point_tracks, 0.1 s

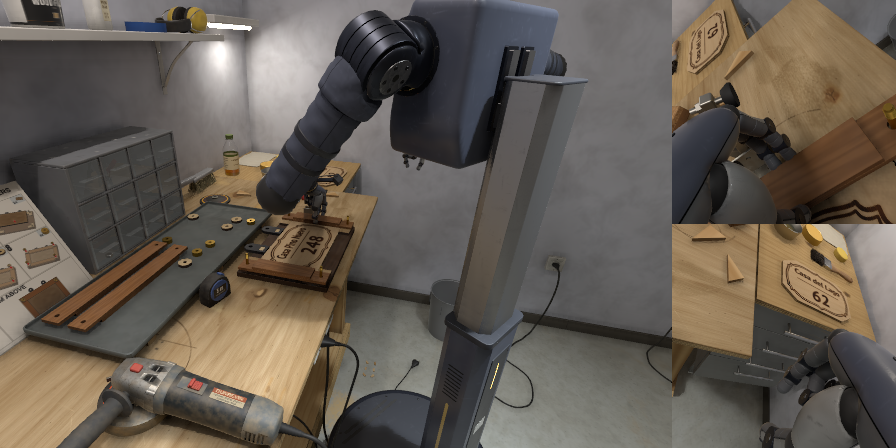R 293 -222 1420, -4 89 45, -79 -30 53, 18, tips 15 24 125, 15 69 126, 6 44 74, -9 40 66, -21 39 60. L -60 -25 1254, -3 90 44, -25 42 -87, 38, tips 15 -19 124, 24 -72 125, 5 -72 125, -10 -43 56, -22 -41 51. Base. Camera 586, 4 -89 -45
0: (416.3, 133.0, 1.366)
1: (416.5, 165.6, 1.410)
2: (407.6, 163.5, 1.430)
3: (0.015, 0.024, 0.125)
4: (0.015, 0.069, 0.126)
5: (0.006, 0.044, 0.074)
6: (-0.009, 0.040, 0.066)
7: (-0.021, 0.039, 0.060)
10: (317.3, 181.8, 1.201)
11: (314.5, 219.2, 1.229)
12: (319.5, 212.1, 1.280)
13: (0.015, -0.019, 0.124)
14: (0.024, -0.072, 0.125)
15: (0.005, -0.072, 0.125)
16: (-0.010, -0.043, 0.056)
17: (-0.022, -0.041, 0.051)
base: (0.000, 0.000, 0.000)

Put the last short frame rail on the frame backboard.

0: (416.2, 133.0, 1.366)
1: (416.5, 165.7, 1.410)
2: (407.6, 163.6, 1.430)
3: (0.015, 0.025, 0.125)
5: (0.006, 0.044, 0.075)
7: (-0.021, 0.039, 0.059)
10: (317.2, 182.1, 1.202)
11: (315.0, 218.7, 1.235)
12: (319.0, 213.2, 1.275)
13: (0.015, -0.018, 0.124)
14: (0.024, -0.073, 0.125)
15: (0.005, -0.073, 0.125)
16: (-0.010, -0.043, 0.055)
17: (-0.021, -0.041, 0.051)
